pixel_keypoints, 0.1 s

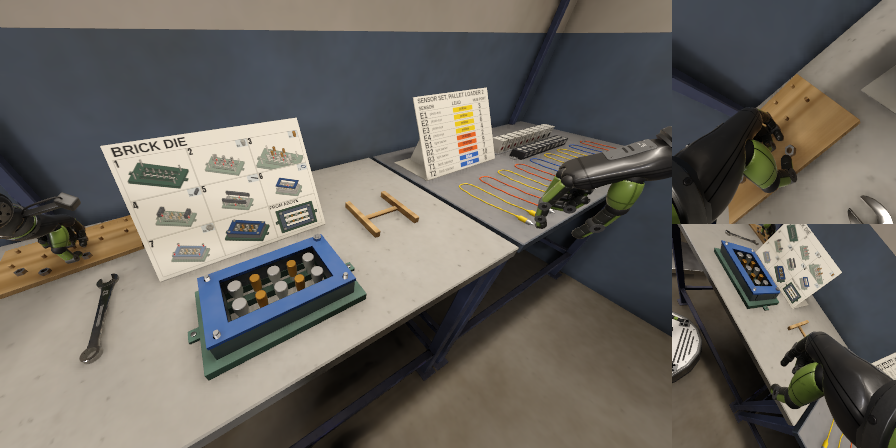R 357 3 376, 0 78 62, -87 -31 39, 19, tips 15 23 124, 15 71 126, 7 43 74, -10 40 66, -21 40 60. L -611 69 573, 0 79 62, 46 55 -70, 13, tips 17 -27 107, 18 -67 108, 6 -43 74, -10 -40 66, -21 -39 59. Base. Camera 437, 0 -78 -62

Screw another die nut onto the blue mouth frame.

R778392501740508498706496503t500499500i500500499m500500500r500500500l500500500 L214487512248554506252538515t500501500i499499500m500500500r500500500l500500500 B500500500
